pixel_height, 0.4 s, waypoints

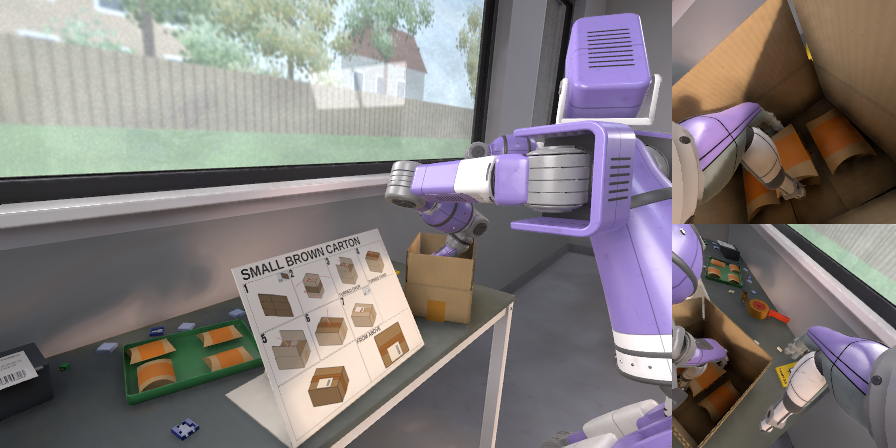R 349 226 1206, 0 100 -9, -100 0 9, 96, tips 15 -12 123, 21 106 124, 4 106 126, -13 107 121. L 320 425 1059, 14 99 -5, 93 -15 -34, 84, tips 16 3 124, 21 -96 125, 3 -97 125, -13 -97 121. Base. Camera 477, 0 22 98, 100 -2 0

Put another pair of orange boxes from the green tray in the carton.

R440212251t500500500i500500500m500500500r500499500 L439285053500500500502t500501500i500498500m500498500r500499500 B500500500
